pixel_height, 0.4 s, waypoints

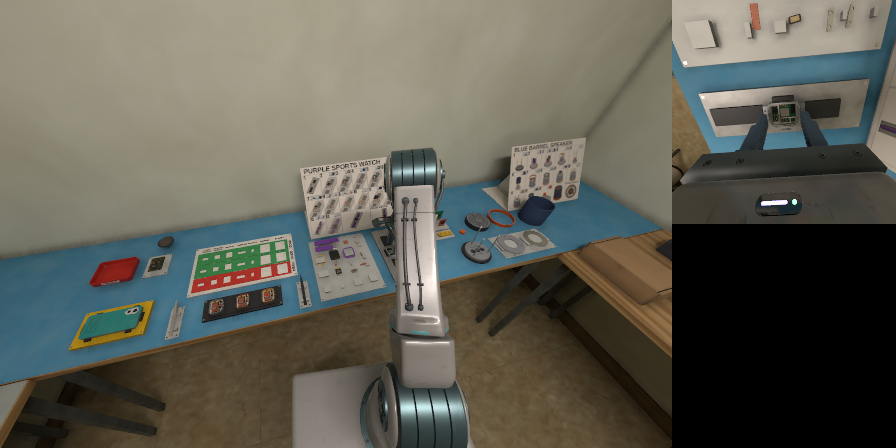R 226 729 622, 0 100 0, -24 0 97, 47. Base. Camera 772, 0 70 72, 100 0 0

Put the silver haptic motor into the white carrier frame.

R389247042500500500470 B500500500
